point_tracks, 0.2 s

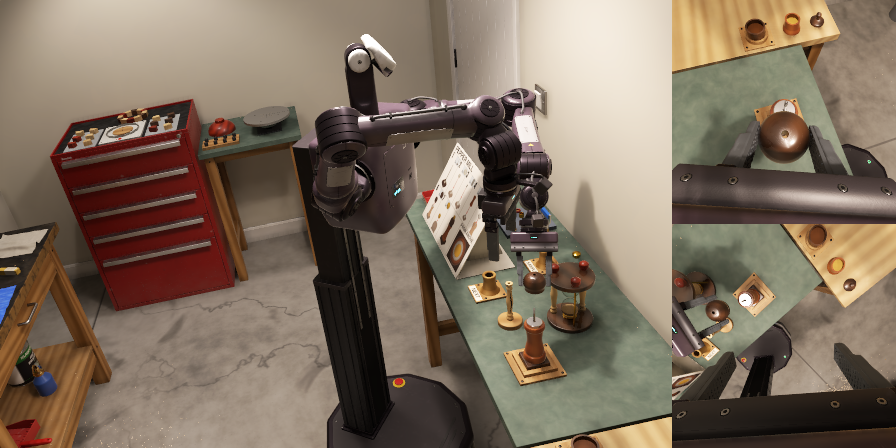R 353 33 1354, 16 85 51, -48 51 -71, 110. L 488 141 1573, -1 100 -7, -96 1 29, 53. Base. Camera 1222, -16 -85 -51
0: (500.1, 189.0, 1.294)
1: (510.5, 222.8, 1.400)
2: (492.2, 255.4, 1.308)
10: (532.9, 231.7, 1.581)
11: (518.1, 280.2, 1.583)
12: (549.1, 280.7, 1.562)
base: (0.000, 0.000, 0.000)

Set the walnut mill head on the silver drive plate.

0: (500.0, 188.9, 1.294)
1: (510.5, 222.7, 1.401)
2: (492.2, 255.3, 1.308)
10: (533.1, 236.5, 1.567)
11: (520.3, 285.4, 1.567)
12: (547.3, 285.9, 1.549)
